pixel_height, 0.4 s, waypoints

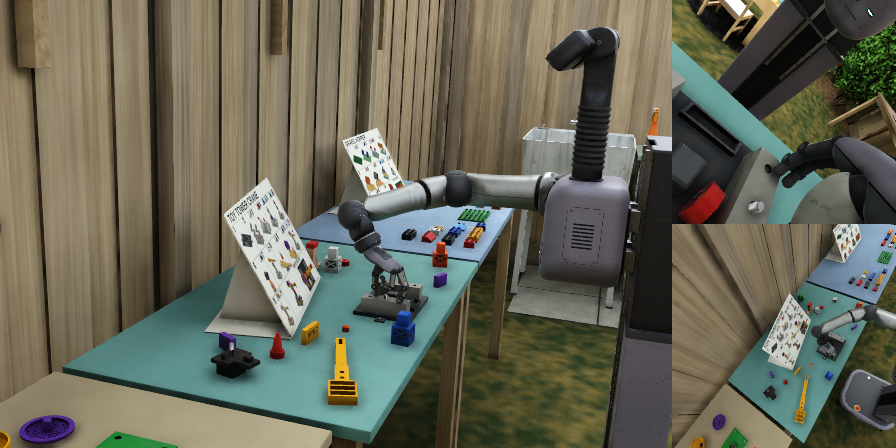R 143 595 1695, 0 100 0, 85 0 -53, 46, tips 12 10 104, 20 69 105, 5 69 106, -8 33 55. Base. Camera 651, 1 25 97, 100 -4 0

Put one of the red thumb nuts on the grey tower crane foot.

R387288067500539501501t500500500i500500500m500500500r500500500 B500500500
